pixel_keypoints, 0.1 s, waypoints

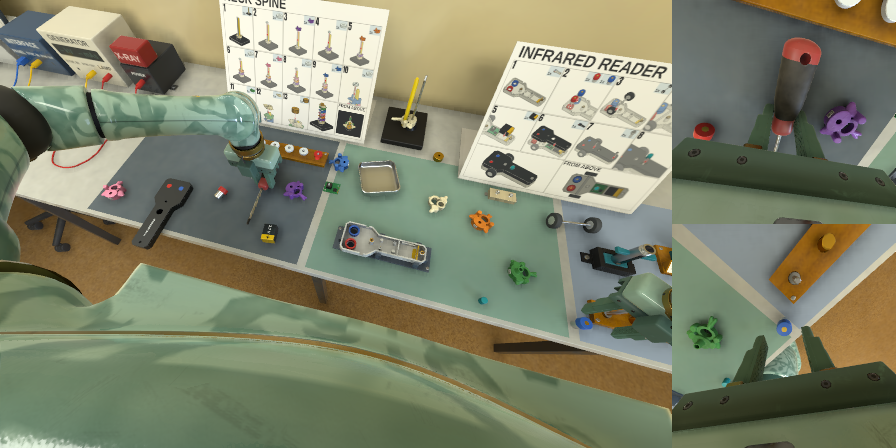R 490 175 468, 0 45 89, 66 68 -34, 44. L -184 -110 663, 0 43 90, 96 24 -12, 27. Base. Camera 1361, 0 -45 -90

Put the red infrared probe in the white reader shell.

R845628499749621499785663499 L415389509433438509426436505 B500500500
